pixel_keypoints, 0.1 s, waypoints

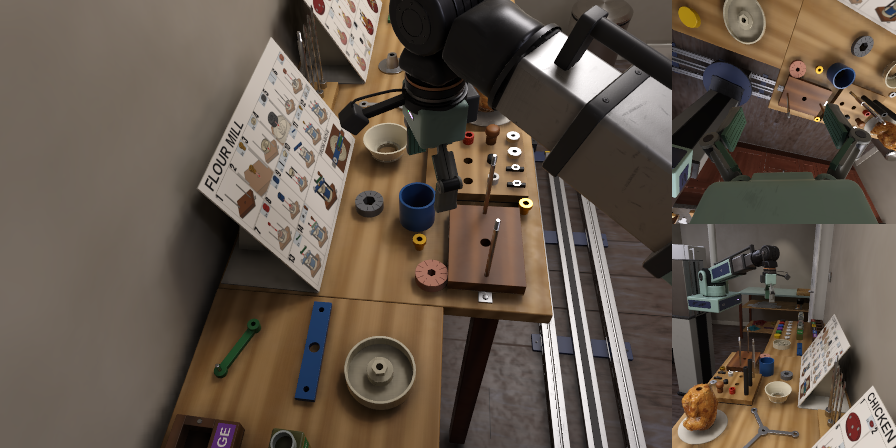R 120 -58 646, 10 64 76, -22 -73 64, 96. Camera 779, -11 -64 -76

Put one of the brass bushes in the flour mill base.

R635276542639438538615352534
